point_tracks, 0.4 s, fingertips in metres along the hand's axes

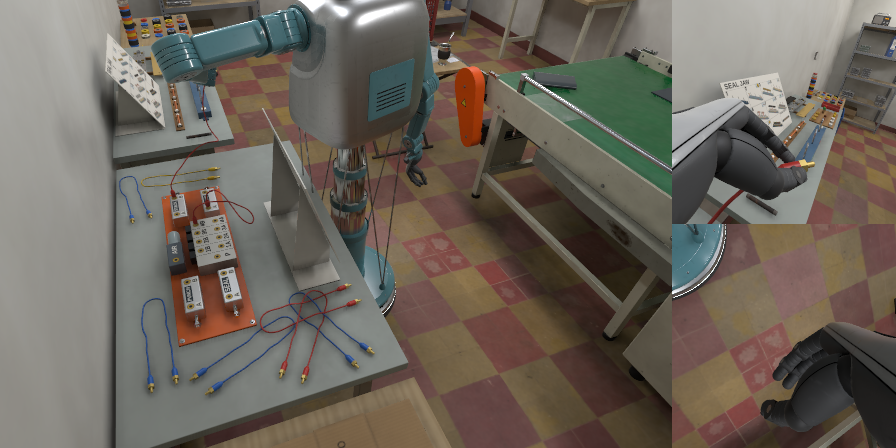R 384 -183 2000, 59 79 18, -39 8 92, 25, tips 15 27 124, 21 67 125, 4 67 126. L -424 -509 1527, 26 -8 96, 91 36 -22, 2, tips 19 -35 124, 16 -58 125, 7 -45 64. Base. Camera 1795, 2 -75 -67
0: (406.1, 160.1, 1.978)
1: (424.1, 181.2, 1.980)
2: (418.4, 182.8, 2.021)
3 thumb: (0.015, 0.027, 0.124)
4 index: (0.021, 0.067, 0.125)
5 middle: (0.004, 0.067, 0.126)
10: (189.8, 63.9, 1.411)
11: (212.8, 74.0, 1.524)
12: (207.4, 72.1, 1.529)
13 thumb: (0.019, -0.035, 0.124)
14 index: (0.016, -0.058, 0.125)
15 middle: (0.007, -0.045, 0.064)
base: (0.000, 0.000, 0.000)

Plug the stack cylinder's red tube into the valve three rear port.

0: (406.2, 160.1, 1.977)
1: (424.2, 181.2, 1.979)
2: (418.5, 182.8, 2.020)
5 middle: (0.004, 0.067, 0.125)
10: (189.9, 64.1, 1.409)
11: (212.6, 74.0, 1.523)
12: (207.6, 72.3, 1.527)
13 thumb: (0.019, -0.041, 0.122)
14 index: (0.017, -0.052, 0.123)
base: (-0.069, 0.025, -0.003)
